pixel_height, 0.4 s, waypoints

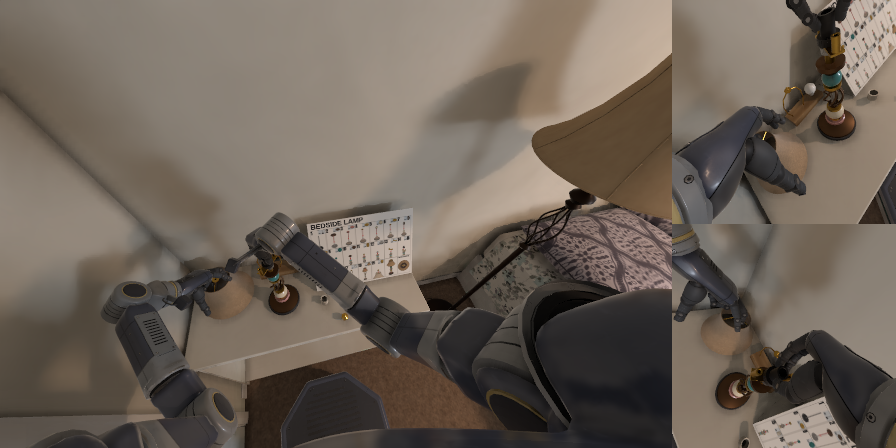R -209 573 345, 0 100 -1, -71 0 70, 15, tips 14 29 124, 24 60 125, 6 59 126, -10 43 56, -22 42 51. L -369 679 277, 20 98 -4, -21 0 -98, 96, tips 14 10 124, 24 -103 125, 6 -104 125, -10 -40 66, -22 -39 60. Base. Camera 902, 0 77 64, 100 0 0

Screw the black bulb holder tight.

R264257329500583499485t502510498i499495498m500494498r500500500l500500500 L216293223t500499501i500500500m500500501r500500499l501500499 B500500500
